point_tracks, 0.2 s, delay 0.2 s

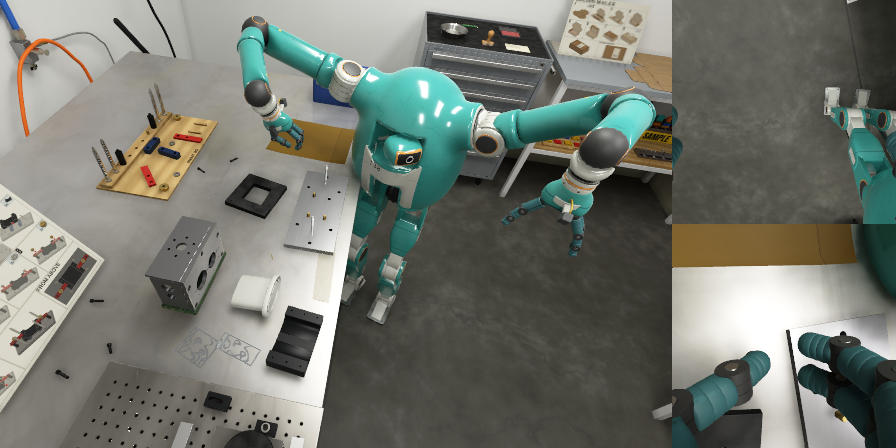R -143 -263 1241, 31 41 86, 94 4 -35, 17, tips 0 -17 146, 12 17 146, -12 16 146. L 457 21 845, -8 66 74, -87 -41 28, 126, tips 0 75 145, 12 -74 147, -12 -74 147. Base. Camera 1804, 8 -66 -75
0: (275.2, 119.5, 1.138)
1: (286.4, 143.1, 1.247)
2: (296.4, 142.7, 1.234)
3: (0.000, -0.017, 0.146)
4: (0.012, 0.017, 0.146)
5: (-0.012, 0.016, 0.146)
10: (568.0, 193.8, 0.756)
11: (506.9, 219.0, 0.866)
12: (573.4, 246.6, 0.824)
13: (0.000, 0.075, 0.145)
14: (0.012, -0.074, 0.147)
15: (-0.012, -0.074, 0.147)
base: (0.000, 0.000, 0.000)

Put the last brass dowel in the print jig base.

0: (249.8, 114.8, 1.149)
1: (257.0, 139.1, 1.260)
2: (267.7, 137.4, 1.257)
3: (0.000, -0.018, 0.145)
4: (0.012, 0.016, 0.146)
5: (-0.012, 0.017, 0.147)
10: (568.0, 193.8, 0.756)
11: (506.9, 219.1, 0.866)
12: (573.5, 246.6, 0.824)
